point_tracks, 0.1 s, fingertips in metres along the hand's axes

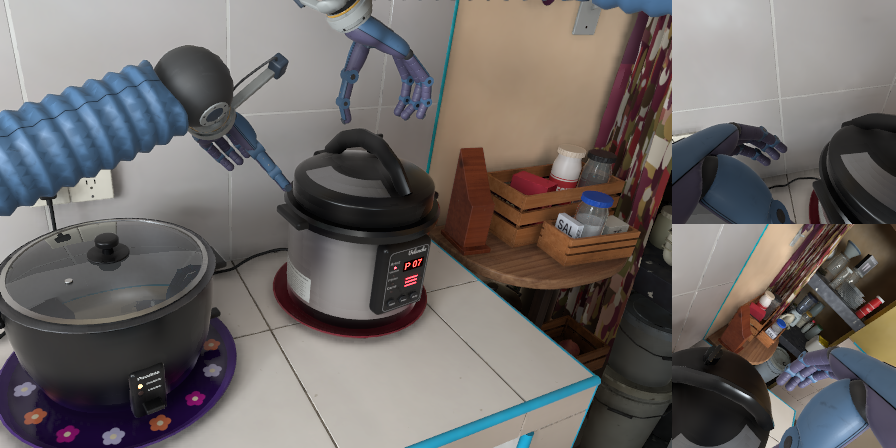R 58 -175 838, -4 86 51, 93 -15 33, 80, tips 15 -3 142, 23 90 142, 6 94 142, -11 112 137. L -112 -84 807, 44 56 70, 60 41 -69, 116, tips 15 24 140, 23 -108 142, 6 -108 142, -11 -108 138. Camera 1565, 8 -88 -47
0: (378.6, 31.4, 0.776)
1: (342.7, 114.0, 0.821)
2: (400.6, 108.6, 0.854)
3 thumb: (0.015, -0.003, 0.142)
4 index: (0.023, 0.090, 0.142)
5 middle: (0.006, 0.094, 0.142)
6 ring: (-0.011, 0.112, 0.137)
10: (212.7, 111.5, 0.722)
11: (284.5, 183.7, 0.759)
12: (239.2, 153.2, 0.854)
13 thumb: (0.015, 0.024, 0.140)
14 index: (0.023, -0.108, 0.142)
15 middle: (0.006, -0.108, 0.142)
16 ring: (-0.011, -0.108, 0.138)

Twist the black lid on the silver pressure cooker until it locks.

0: (377.4, 32.2, 0.777)
1: (341.5, 114.8, 0.822)
2: (400.2, 109.3, 0.855)
3 thumb: (0.014, -0.009, 0.141)
4 index: (0.023, 0.088, 0.142)
5 middle: (0.006, 0.092, 0.142)
10: (212.2, 111.4, 0.723)
11: (284.0, 183.4, 0.761)
12: (238.8, 153.1, 0.855)
13 thumb: (0.015, 0.023, 0.140)
